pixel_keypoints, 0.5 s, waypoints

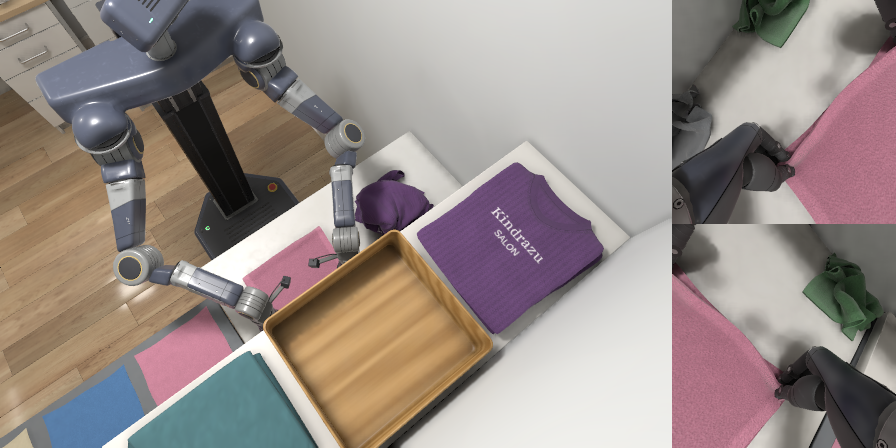R -186 285 1240, -30 6 95, 65 74 15, 0, tips 16 46 125, 22 56 127, 4 50 127, -12 47 122, -28 49 109. L 21 146 1295, -18 -3 98, -39 -91 -10, 0, tips 17 -42 125, 22 -53 126, 4 -47 125, -13 -47 122, -28 -49 110. Base. Camera 1286, 0 -37 -93

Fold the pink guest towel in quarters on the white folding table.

R445650499435634499441645500t499493499i499500498m500506499r500508500l500508500 L514577499503562499508574500t498505499i499495499m500491500r500490500l499489500 B500500500
